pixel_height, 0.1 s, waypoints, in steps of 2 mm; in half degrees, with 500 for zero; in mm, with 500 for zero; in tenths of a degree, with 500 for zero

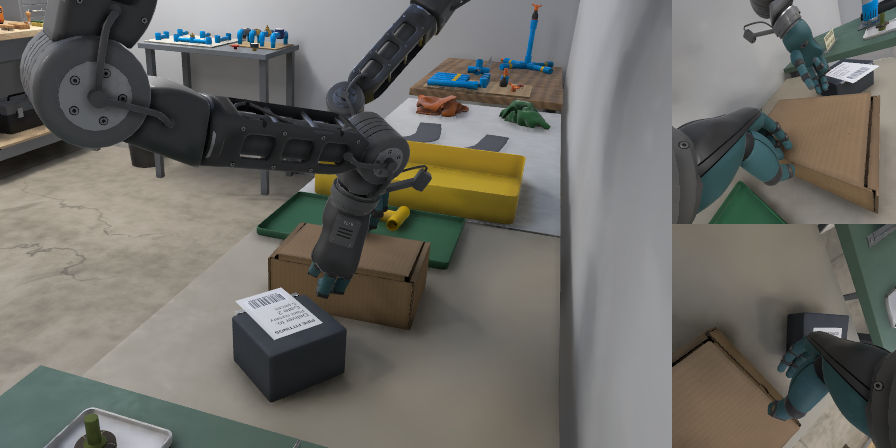R 11 427 805, -19 68 70, -21 67 -71, 45, tips 15 13 125, 24 73 126, 6 73 125, -10 40 66. L 57 431 986, -5 99 -14, -49 10 86, 19, tips 15 -32 124, 26 -70 127, 6 -61 125, -10 -41 66. Base. Camera 1330, 2 40 91, 100 -4 0

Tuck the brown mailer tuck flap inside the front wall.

R330264458504499499494t500507500i500500500m500500500r500500499 L359220452501500500503t500499500i502494501m500500500r500500500 B500500500
